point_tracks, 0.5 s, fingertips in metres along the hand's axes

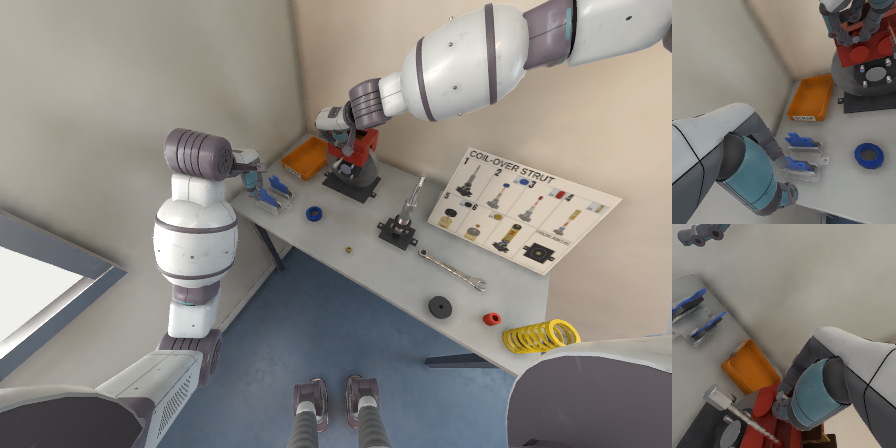R 3 -266 723, 16 14 98, -83 -52 21, 0, tips 22 46 153, 25 73 155, 9 54 89. L -229 -103 654, 0 54 84, 7 84 -54, 12, tips 21 -35 154, 23 -80 155, 8 -55 93. Base. Camera 717, 0 -54 -84
0: (328.9, 118.2, 0.605)
1: (338.4, 142.0, 0.720)
2: (333.2, 139.2, 0.725)
3 thumb: (0.022, 0.046, 0.153)
4 index: (0.025, 0.073, 0.155)
5 middle: (0.009, 0.054, 0.089)
10: (242.0, 155.1, 0.553)
11: (255.7, 192.0, 0.645)
12: (257.0, 183.6, 0.663)
13 thumb: (0.021, -0.035, 0.154)
14 index: (0.023, -0.080, 0.155)
15 middle: (0.008, -0.055, 0.093)
base: (0.000, 0.000, 0.000)

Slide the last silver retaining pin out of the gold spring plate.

0: (327.4, 119.5, 0.603)
1: (337.1, 143.1, 0.718)
2: (331.9, 140.3, 0.722)
3 thumb: (0.024, 0.065, 0.147)
4 index: (0.028, 0.055, 0.148)
5 middle: (0.009, 0.054, 0.081)
10: (242.0, 155.0, 0.553)
11: (255.7, 191.9, 0.646)
12: (257.0, 183.6, 0.663)
13 thumb: (0.022, -0.035, 0.154)
14 index: (0.023, -0.081, 0.155)
15 middle: (0.008, -0.054, 0.093)
